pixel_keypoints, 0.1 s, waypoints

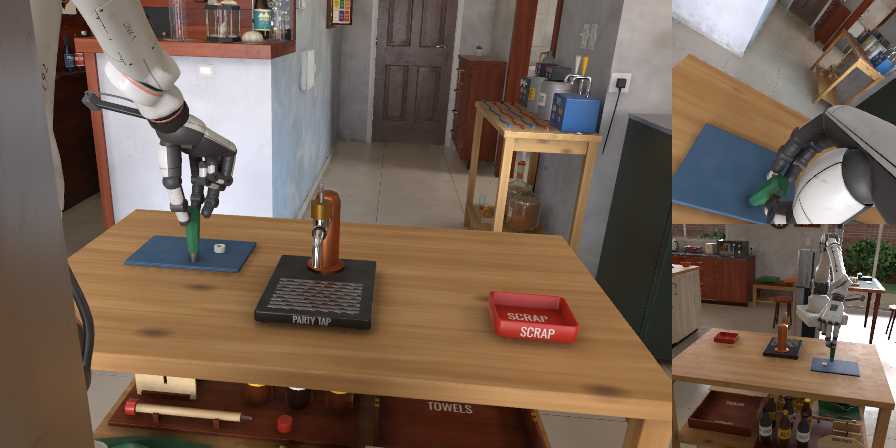R -262 -24 1026, -3 94 33, 33 -31 89, 32, tips 21 41 176, 34 95 178, 9 94 178, -14 60 80, -31 59 73. Camera 443, 3 -94 -34

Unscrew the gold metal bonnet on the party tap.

R353346483347453475367439492t500489500i500507500m500507500r500497510l501498509
